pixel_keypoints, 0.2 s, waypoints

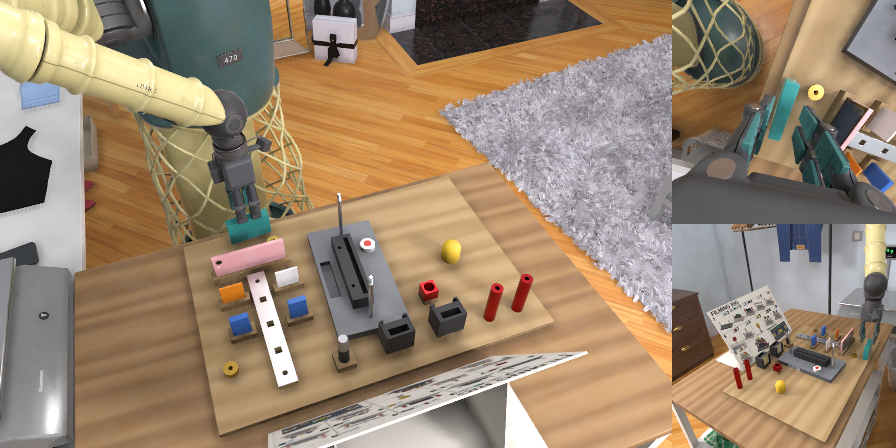R -191 -37 1135, 5 69 72, 41 64 -64, 36. Base. Camera 894, -4 -69 -73

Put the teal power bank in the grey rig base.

R398408502405461502412486502 B500500500
